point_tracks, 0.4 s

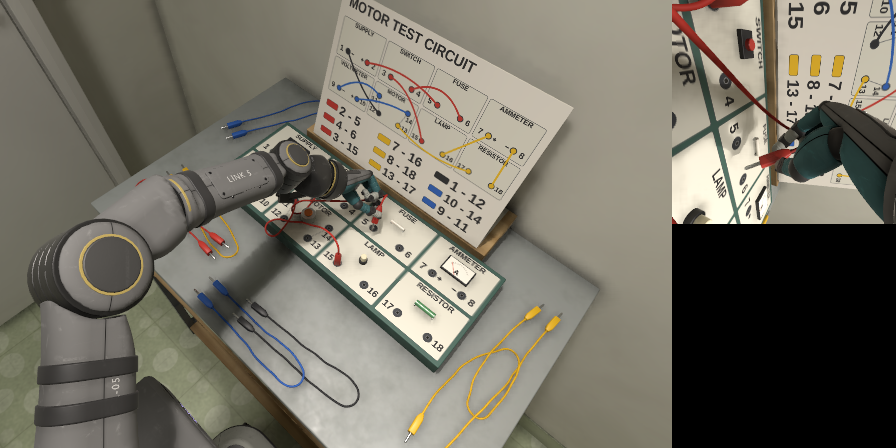R 73 -24 797, 54 72 44, 54 -70 48, 0, tips 3 32 102, 14 46 105, 6 38 53. Base. Camera 744, 4 -54 -84
0: (340.1, 158.7, 0.744)
1: (372.1, 213.9, 0.792)
2: (377.5, 206.4, 0.802)
3: (0.003, 0.032, 0.102)
4: (0.014, 0.046, 0.105)
5: (0.006, 0.038, 0.053)
base: (0.000, 0.000, 0.000)

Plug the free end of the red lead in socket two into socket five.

0: (339.9, 161.9, 0.750)
1: (372.0, 216.2, 0.799)
2: (377.4, 208.8, 0.808)
3: (0.012, 0.040, 0.102)
4: (0.014, 0.040, 0.103)
